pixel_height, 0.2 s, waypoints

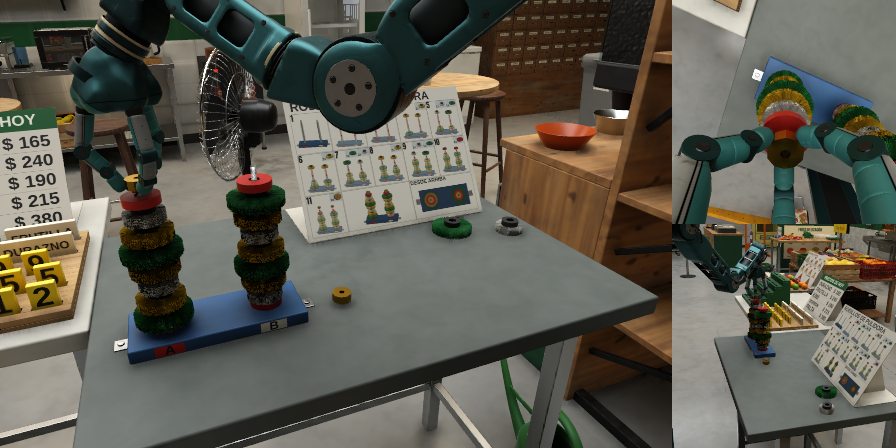R -261 203 578, 0 100 0, 97 0 24, 24, tips 0 -19 152, 18 11 152, -19 11 152. Base. Camera 452, -1 42 91, 100 2 0

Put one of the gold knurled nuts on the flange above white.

R135179248500539501499t500499500i501500500m499500501 B500500500
